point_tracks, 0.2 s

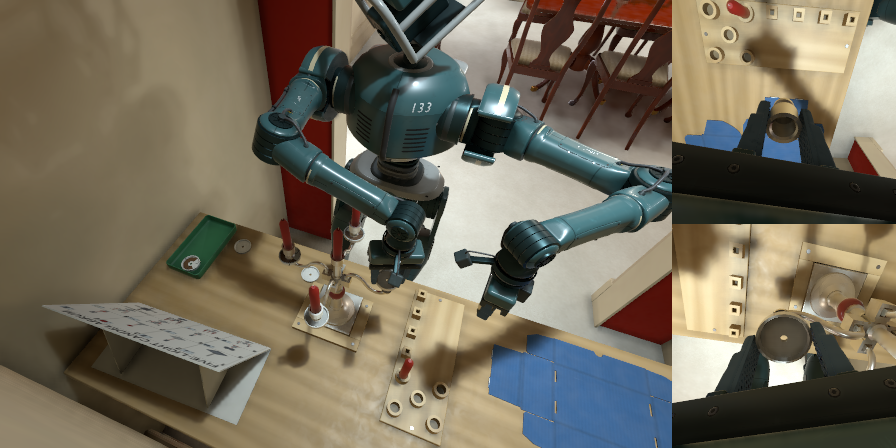R 121 126 838, -5 63 78, -100 1 -7, 55. L 304 165 727, -1 64 77, 50 -66 56, 30. Base. Camera 961, 1 -64 -77
0: (396.3, 247.3, 0.745)
1: (402.9, 276.7, 0.840)
2: (370.9, 277.2, 0.835)
10: (508.0, 273.0, 0.635)
11: (488.6, 295.3, 0.741)
12: (482.0, 314.8, 0.712)
base: (0.000, 0.000, 0.000)

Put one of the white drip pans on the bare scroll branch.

0: (396.9, 249.3, 0.743)
1: (402.0, 278.7, 0.838)
2: (372.9, 279.1, 0.833)
10: (508.1, 272.7, 0.634)
11: (487.9, 296.7, 0.738)
12: (482.5, 312.8, 0.715)
